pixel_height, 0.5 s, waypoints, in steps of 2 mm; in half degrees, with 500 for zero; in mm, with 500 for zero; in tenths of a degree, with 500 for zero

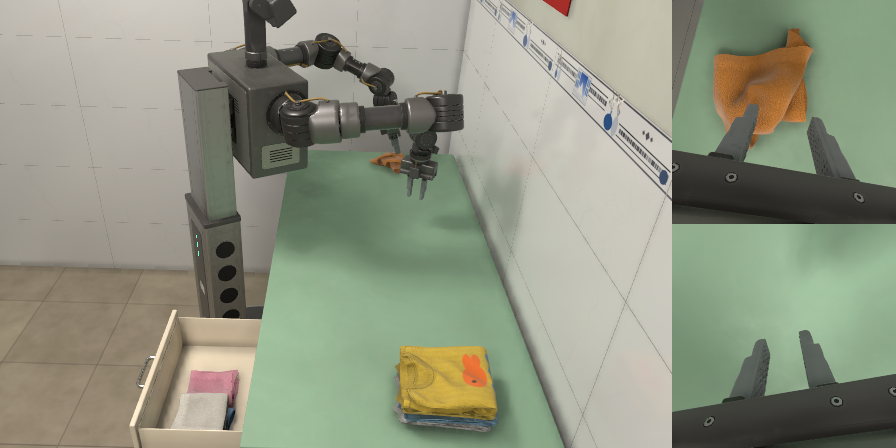R 291 922 1679, 0 100 0, 89 0 -45, 32. L 267 956 2122, 28 95 12, 13 9 -99, 52. Base. Camera 1838, 2 53 85, 100 -3 0

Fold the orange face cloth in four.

R414193458500500500500 L377148424493512520504 B500500500
